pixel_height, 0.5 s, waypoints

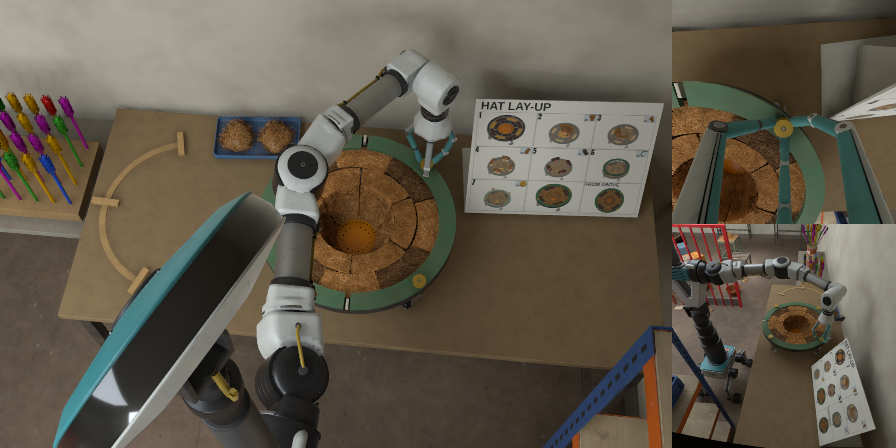R 178 1610 1026, 0 100 0, 78 0 -63, 23, tips 0 -18 198, 15 8 198, -15 10 199. Base. Camera 1748, -2 88 47, 100 2 0

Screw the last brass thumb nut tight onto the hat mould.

R427162139501560500484t500523492i470488487m525477487 B500500500
